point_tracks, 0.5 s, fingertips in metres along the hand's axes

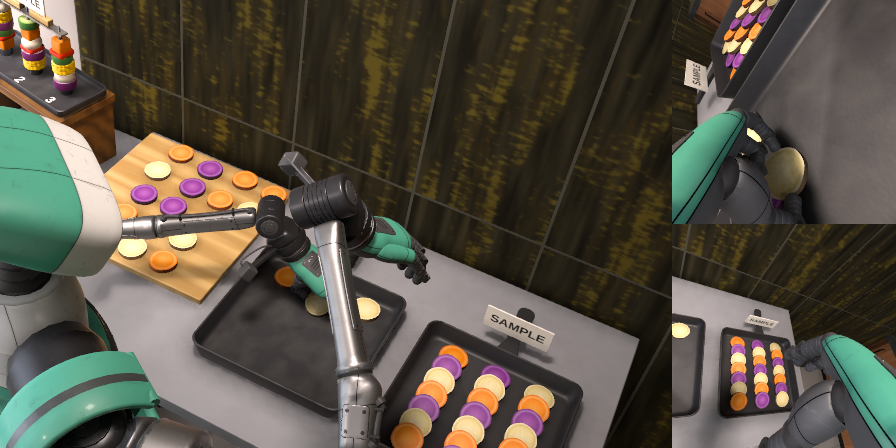R 46 75 1216, -11 72 68, 85 -30 44, 96, tips 15 -12 123, 21 106 124, 4 106 125, -13 107 122, -28 104 102. L -31 151 1684, 1 55 84, -84 -44 30, 31, tips 16 -15 110, 15 -78 111, 6 -45 63, -10 -42 56, -22 -42 51. Base. Camera 1278, 10 -72 -68
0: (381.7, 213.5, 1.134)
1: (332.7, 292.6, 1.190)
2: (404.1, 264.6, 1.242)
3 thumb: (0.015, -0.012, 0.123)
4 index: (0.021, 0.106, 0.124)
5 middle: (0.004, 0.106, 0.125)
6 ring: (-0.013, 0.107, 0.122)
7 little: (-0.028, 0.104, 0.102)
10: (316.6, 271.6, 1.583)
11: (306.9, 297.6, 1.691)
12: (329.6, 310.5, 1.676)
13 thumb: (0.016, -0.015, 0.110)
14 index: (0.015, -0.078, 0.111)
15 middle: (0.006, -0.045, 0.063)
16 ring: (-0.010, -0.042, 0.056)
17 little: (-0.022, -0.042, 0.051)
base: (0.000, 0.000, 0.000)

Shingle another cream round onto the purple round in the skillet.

0: (381.9, 213.6, 1.134)
1: (332.9, 292.7, 1.190)
2: (404.2, 264.7, 1.242)
10: (316.3, 271.5, 1.584)
11: (306.4, 297.4, 1.692)
12: (329.8, 310.5, 1.676)
13 thumb: (0.016, -0.015, 0.112)
14 index: (0.015, -0.079, 0.114)
15 middle: (0.006, -0.045, 0.062)
16 ring: (-0.010, -0.041, 0.057)
